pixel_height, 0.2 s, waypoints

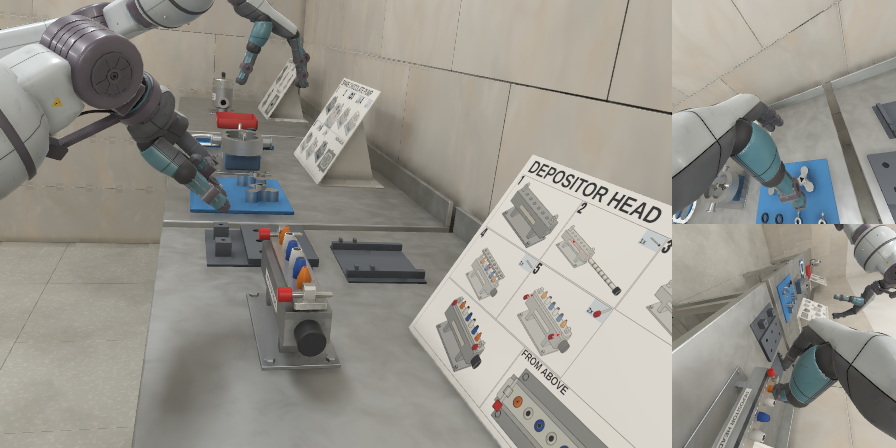R -145 224 825, 69 71 16, -22 0 98, 17, tips 21 31 153, 23 84 154, 9 54 93. L -125 101 1351, 0 100 0, -85 0 -53, 119, tips 21 13 152, 30 -130 154, 6 -130 154. Camera 399, 3 29 96, 100 -9 0

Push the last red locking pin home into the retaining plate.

R213187184500500500499t500500500i500500500m500500500 L272077298500500500500
